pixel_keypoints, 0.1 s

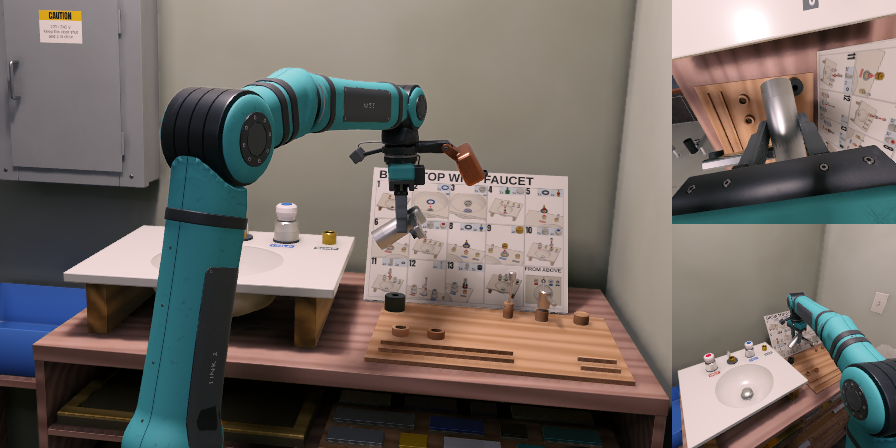R 126 0 1516, 3 98 20, 5 -20 98, 40. Base. Camera 1328, 3 -98 -21

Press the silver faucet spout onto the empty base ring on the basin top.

R515378517527470519528464511 B500500500
